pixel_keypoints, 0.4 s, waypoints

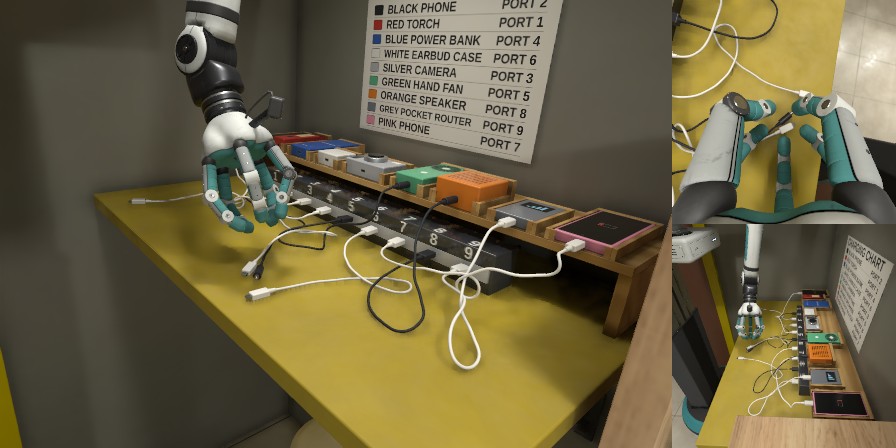R -107 -10 650, 33 94 -11, -94 33 6, 42, tips 0 -29 146, 27 -9 146, 17 24 146, -17 23 146, -28 -9 146. Base. Camera 300, 5 -94 -34

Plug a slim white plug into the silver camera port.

R399382479434496455398513478t500501500i500500500m500500500r500500500l500500500 B500500500
